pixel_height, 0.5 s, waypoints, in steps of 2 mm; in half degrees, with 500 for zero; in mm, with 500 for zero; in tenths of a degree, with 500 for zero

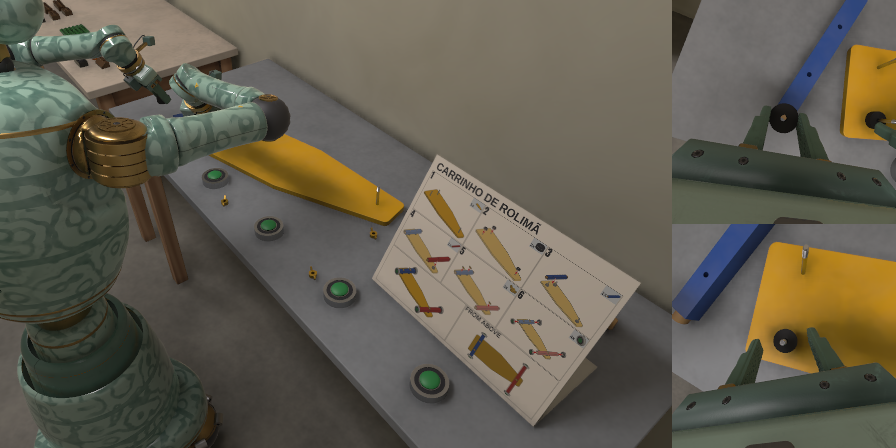R -327 781 1253, 9 89 45, 98 0 -21, 60. L -497 745 1370, 32 89 33, 72 -1 -69, 35. Base. Camera 1648, 0 67 74, 100 -1 0

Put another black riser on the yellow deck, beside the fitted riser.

R245121453502527498500 L163093451501493500490
